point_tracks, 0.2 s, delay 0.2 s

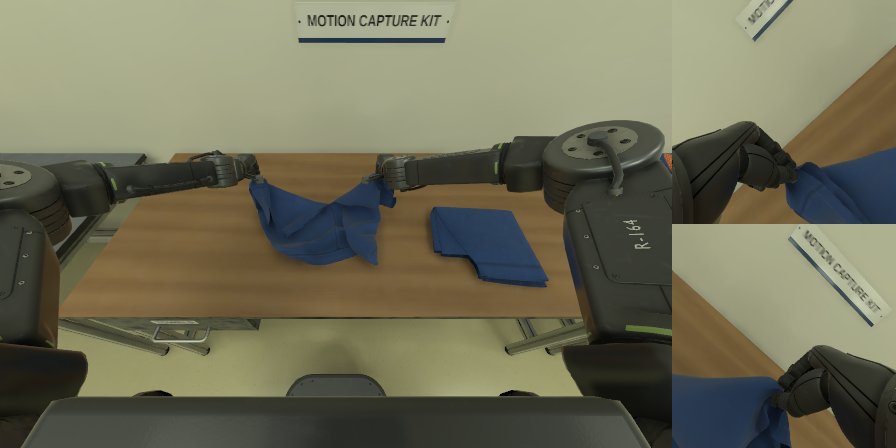R 137 -152 710, 0 33 94, -1 -94 33, 0, tips 13 33 105, 17 45 106, 3 42 106, -10 38 102, -23 40 91. L -253 -153 710, -1 33 94, -1 94 -33, 0, tips 13 -33 106, 18 -44 106, 4 -44 106, -10 -38 102, -24 -40 92. Base. Head 0 52. Camera 1440, 0 -62 -79
0: (386.4, 151.1, 0.597)
1: (378.3, 177.8, 0.707)
2: (377.9, 172.3, 0.714)
3: (0.013, 0.033, 0.105)
4: (0.017, 0.045, 0.106)
5: (0.003, 0.042, 0.106)
6: (-0.010, 0.038, 0.102)
7: (-0.023, 0.040, 0.091)
10: (240.3, 150.7, 0.596)
11: (254.8, 177.6, 0.706)
12: (255.6, 172.0, 0.713)
13: (0.013, -0.033, 0.106)
14: (0.018, -0.044, 0.106)
15: (0.004, -0.044, 0.106)
16: (-0.010, -0.038, 0.102)
17: (-0.024, -0.040, 0.092)
base: (0.000, 0.000, 0.000)
head: (0.000, 0.900)

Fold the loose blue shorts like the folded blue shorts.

0: (381.2, 164.2, 0.662)
1: (374.5, 185.8, 0.774)
2: (374.2, 180.6, 0.780)
3: (0.017, 0.065, 0.087)
4: (0.016, 0.025, 0.097)
5: (0.004, 0.030, 0.100)
10: (249.8, 164.0, 0.662)
11: (261.8, 185.7, 0.773)
12: (262.4, 180.4, 0.780)
13: (0.018, -0.070, 0.086)
14: (0.015, -0.022, 0.096)
15: (0.004, -0.034, 0.101)
16: (-0.010, -0.039, 0.103)
17: (-0.023, -0.041, 0.092)
head: (-0.002, 0.900)
